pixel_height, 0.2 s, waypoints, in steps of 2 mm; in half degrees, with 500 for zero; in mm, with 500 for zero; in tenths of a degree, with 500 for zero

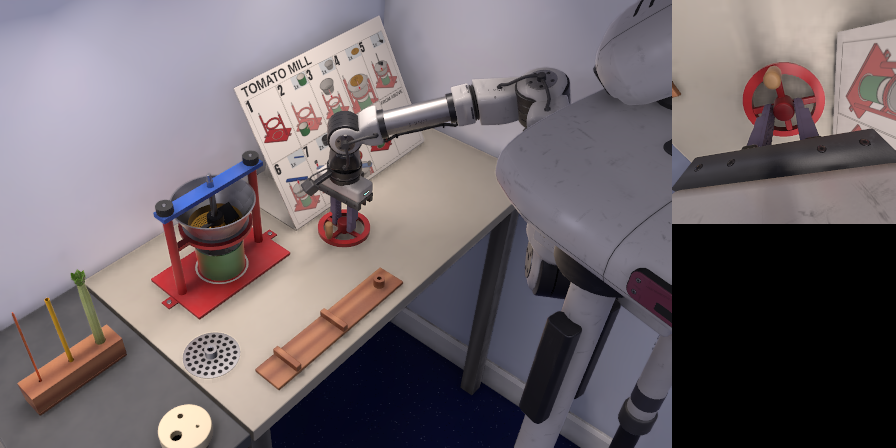R 16 960 1104, 0 100 1, -76 0 65, 29. Base. Camera 1802, 0 66 75, 100 0 0

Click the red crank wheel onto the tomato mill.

R343221421500500500471 B500500500
